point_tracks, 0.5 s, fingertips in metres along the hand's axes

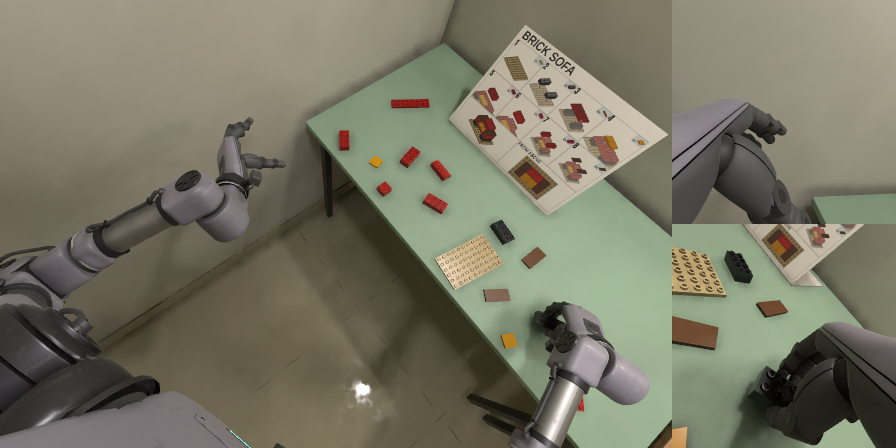R 524 244 765, 0 36 93, 47 -83 32, 25, tips 15 28 123, 22 68 125, 5 69 124, -11 40 59, -27 38 54. L -163 -178 697, 51 -41 76, 65 76 -2, 96, tips 15 12 123, 26 -105 124, 5 -106 125, -16 -106 122, -40 -102 103. Base. Camera 832, 0 -36 -93
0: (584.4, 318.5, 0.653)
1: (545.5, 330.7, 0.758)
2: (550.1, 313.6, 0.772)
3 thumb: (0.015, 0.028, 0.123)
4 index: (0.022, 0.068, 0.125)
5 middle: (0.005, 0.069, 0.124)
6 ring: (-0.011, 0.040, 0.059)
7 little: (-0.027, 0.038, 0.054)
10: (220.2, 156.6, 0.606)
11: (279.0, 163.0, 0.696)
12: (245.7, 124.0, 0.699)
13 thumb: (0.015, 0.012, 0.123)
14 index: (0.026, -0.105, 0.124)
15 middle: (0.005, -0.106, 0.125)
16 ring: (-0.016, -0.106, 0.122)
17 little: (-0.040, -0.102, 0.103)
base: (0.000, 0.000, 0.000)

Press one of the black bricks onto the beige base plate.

0: (596.6, 317.3, 0.622)
1: (555.1, 327.2, 0.729)
2: (558.2, 315.3, 0.739)
3 thumb: (0.019, 0.061, 0.109)
4 index: (0.021, 0.049, 0.118)
5 middle: (0.005, 0.052, 0.118)
6 ring: (-0.012, 0.042, 0.056)
7 little: (-0.027, 0.039, 0.052)
10: (220.3, 156.6, 0.606)
11: (279.1, 163.0, 0.696)
12: (245.8, 124.1, 0.699)
